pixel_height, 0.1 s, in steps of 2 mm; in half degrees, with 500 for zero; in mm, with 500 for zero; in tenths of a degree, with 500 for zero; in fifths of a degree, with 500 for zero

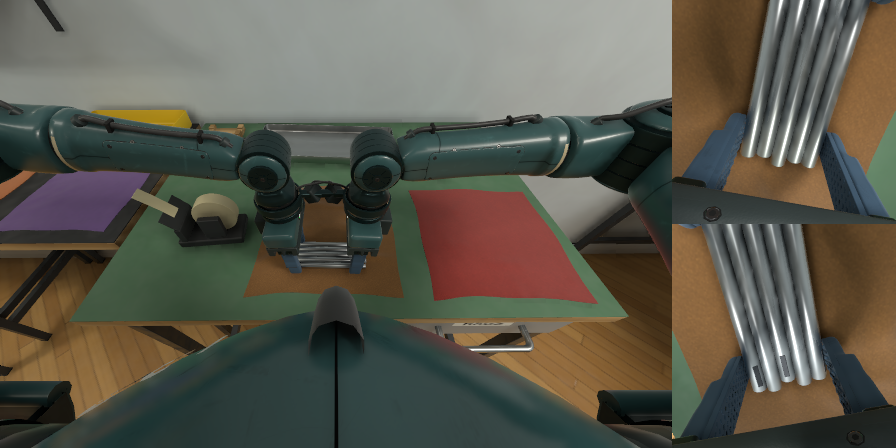R 36 389 256, -6 100 0, 0 0 100, 59. L -75 391 258, 7 100 0, -1 0 -100, 59. Base. Head 0 50. Camera 1227, 0 77 64, 100 0 0

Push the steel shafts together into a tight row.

R354252419500500500493 L296251418500499500494 B500500500 E501500
